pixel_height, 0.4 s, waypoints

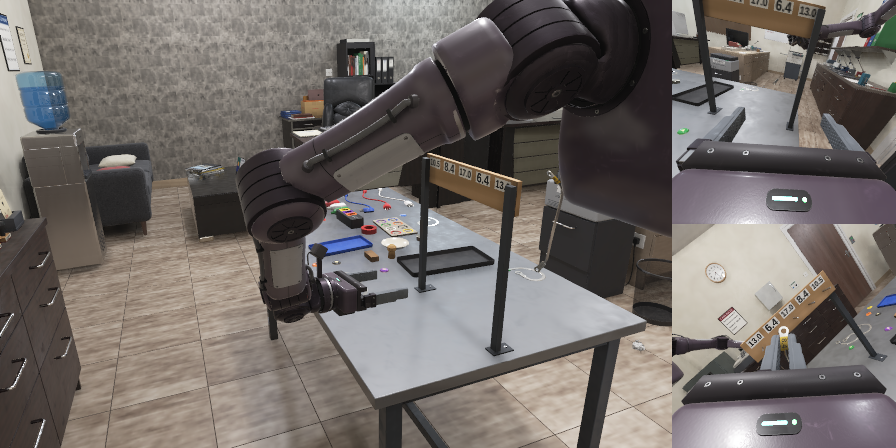R 517 268 1046, -99 -12 5, -3 59 81, 11. L 88 428 849, 91 7 41, 42 -10 -90, 110. Base. Camera 634, -1 33 94, 100 3 0

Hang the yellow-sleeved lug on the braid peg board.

R561177366500500500489 L385283206500500500500 B512465540
